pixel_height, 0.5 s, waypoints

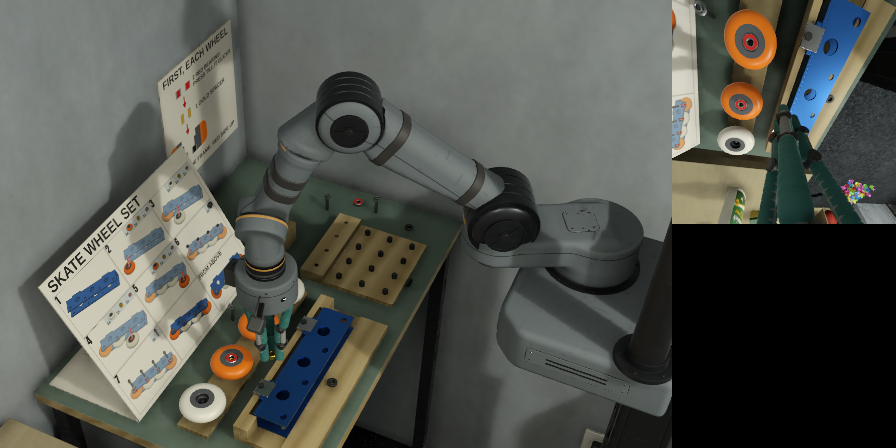R -97 1212 1055, 1 100 0, 82 -1 57, 14. Base. Camera 1304, 1 66 75, 100 -1 0

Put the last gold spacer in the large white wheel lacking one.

R213375091499500501486 B500501500
